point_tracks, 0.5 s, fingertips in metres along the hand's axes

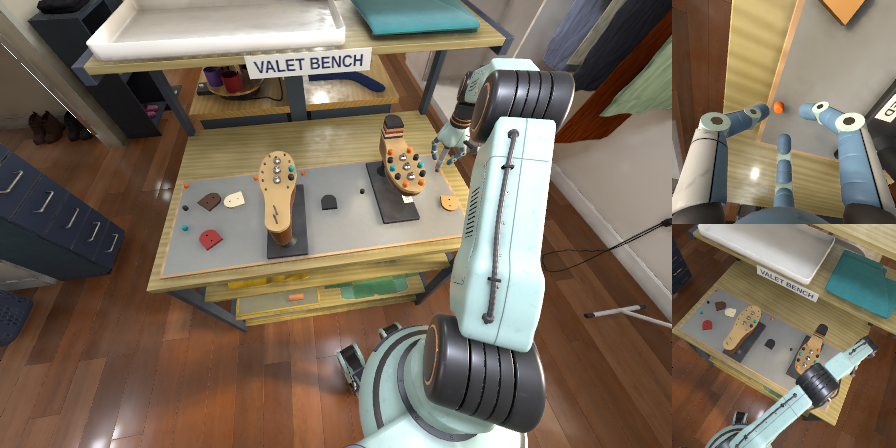R 369 -219 851, 0 54 84, -100 -4 2, 40, tips 0 -28 147, 24 14 147, -24 14 146. Base. Camera 661, 0 -54 -84
0: (454.5, 130.8, 0.750)
1: (449.0, 160.6, 0.850)
2: (431.7, 160.1, 0.851)
3 thumb: (0.000, -0.028, 0.147)
4 index: (0.024, 0.014, 0.147)
5 middle: (-0.024, 0.014, 0.146)
base: (0.000, 0.000, 0.000)

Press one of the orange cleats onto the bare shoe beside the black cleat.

0: (453.1, 135.0, 0.767)
1: (448.2, 163.7, 0.867)
2: (431.2, 162.8, 0.870)
